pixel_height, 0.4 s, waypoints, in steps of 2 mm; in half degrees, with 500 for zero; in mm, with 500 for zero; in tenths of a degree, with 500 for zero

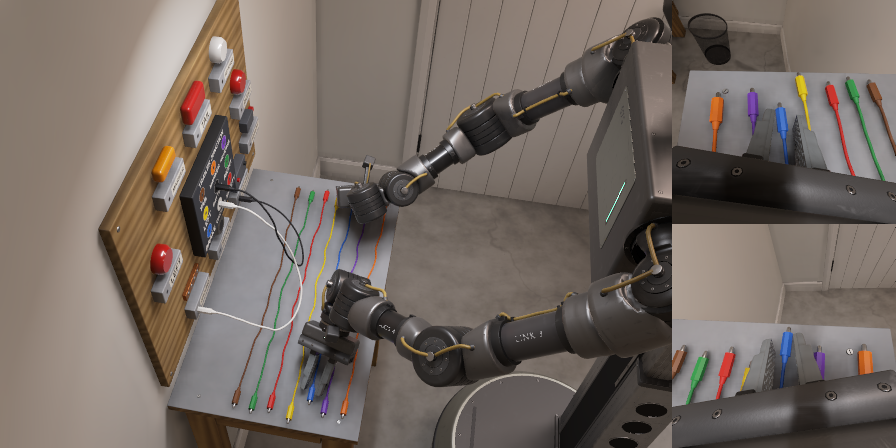R 64 1316 1176, -8 64 76, 99 1 11, 23. L -32 1316 644, -34 64 -69, -90 0 44, 23. Base. Camera 2198, 1 78 63, 100 -1 0

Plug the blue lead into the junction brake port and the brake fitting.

R355191437500500500500 L311388437500500500500 B500500500
